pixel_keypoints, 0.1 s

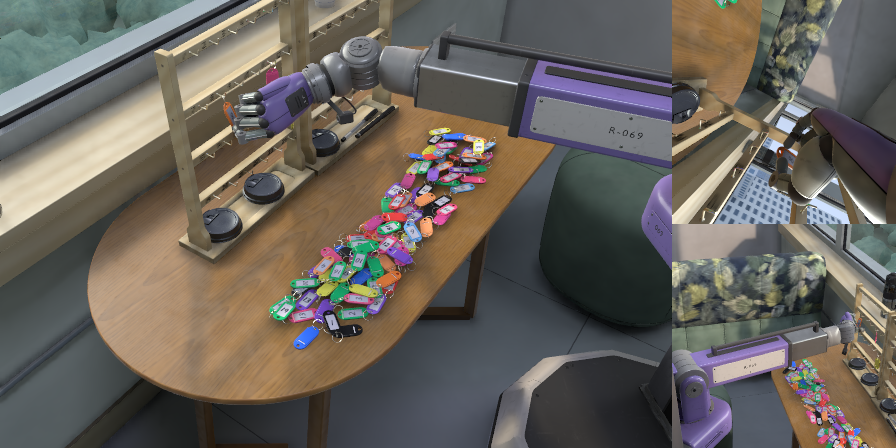R -167 -164 1073, -91 5 40, -28 65 -71, 0, tips 18 32 104, 19 63 105, 7 32 70, -8 29 64, -17 31 56. Camera 837, 0 -74 -67

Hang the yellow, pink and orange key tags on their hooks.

R463335500401342502394354498t500499500i500501500m500500500r499500500l501500501
